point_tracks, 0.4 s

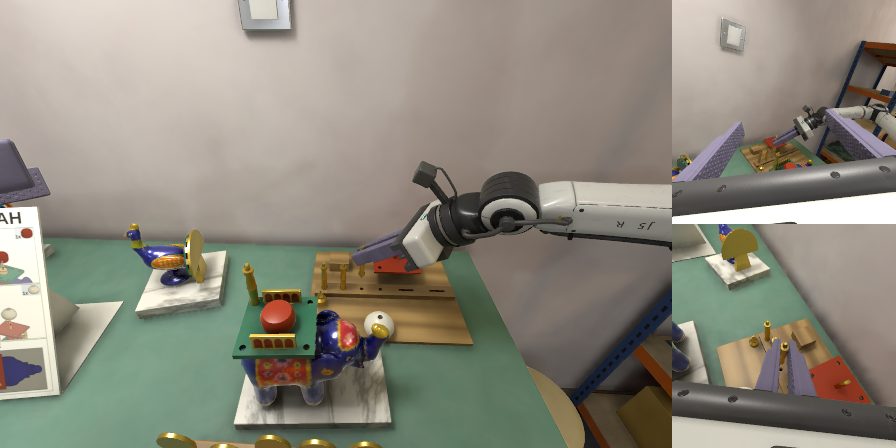R 50 58 535, -62 32 71, 55 -47 69, 11. L -216 -30 191, 71 -34 62, 67 5 -74, 128. Base. Camera 462, 0 -83 -56
0: (414.3, 235.4, 0.450)
1: (357.5, 258.8, 0.524)
2: (365.5, 249.7, 0.546)
10: (-404.9, 248.6, 0.116)
11: (-13.2, 166.5, 0.136)
12: (25.5, 183.6, 0.245)
base: (0.000, 0.000, 0.000)

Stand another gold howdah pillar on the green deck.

0: (414.2, 193.2, 0.378)
1: (347.6, 230.0, 0.447)
2: (352.4, 223.4, 0.462)
10: (-406.3, 248.8, 0.116)
11: (-13.8, 166.6, 0.136)
12: (25.1, 183.7, 0.245)
